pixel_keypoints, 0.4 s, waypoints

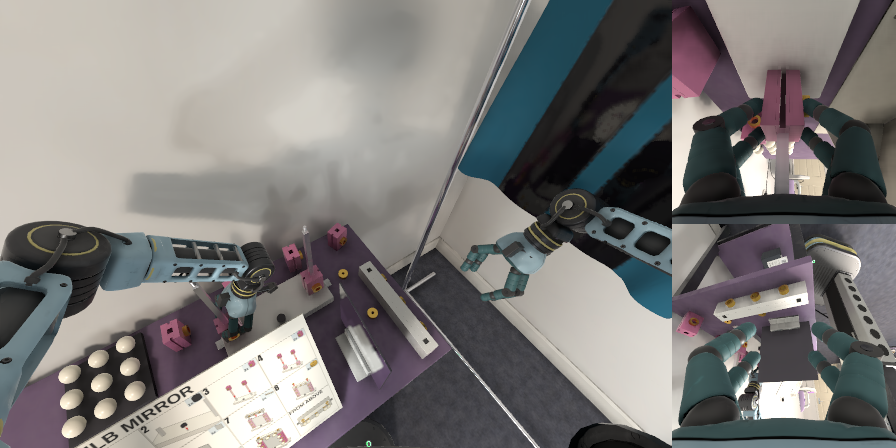R 315 123 625, -48 66 58, 30 74 -60, 57, tips 18 -37 131, 19 37 131, -19 36 131, -19 -36 131. L -264 243 715, -43 73 53, 52 68 -52, 37, tips 19 25 131, 19 -28 131, -19 -28 131, -19 26 131. Base. Head -2 52. Camera 1547, 0 -62 -79

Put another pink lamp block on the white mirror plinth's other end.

R691533500632559503655609497i500500500m500500500r500500500 L406600501398665492388625509t500513500i500490500m500490500r500511500 B500500500
